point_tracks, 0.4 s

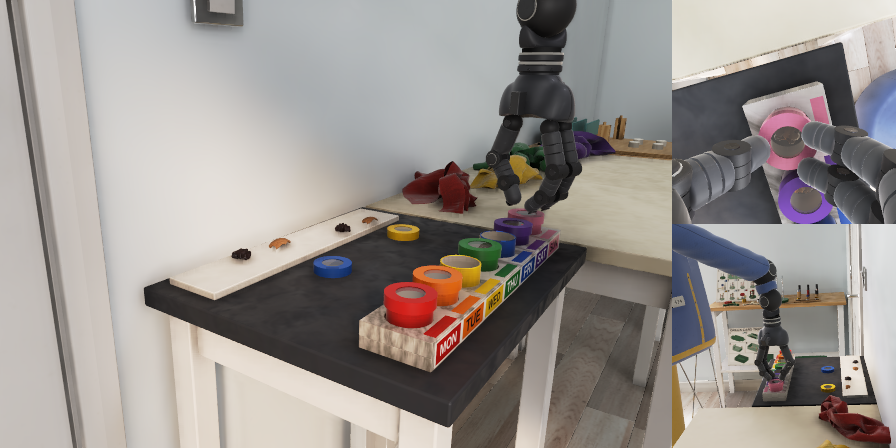R 287 -44 828, -1 96 28, 58 23 -78, 22, tips 0 -22 176, 15 23 177, -15 22 178. Camera 274, 1 -96 -28
0: (533.7, 113.3, 0.795)
1: (513.6, 191.5, 0.845)
2: (537.2, 196.8, 0.812)
3: (0.000, -0.022, 0.176)
4: (0.015, 0.023, 0.177)
5: (-0.015, 0.022, 0.178)

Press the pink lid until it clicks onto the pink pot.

0: (533.9, 113.4, 0.795)
1: (516.5, 192.3, 0.841)
2: (534.3, 196.3, 0.816)
3: (0.000, -0.018, 0.177)
4: (0.015, 0.018, 0.178)
5: (-0.015, 0.017, 0.178)
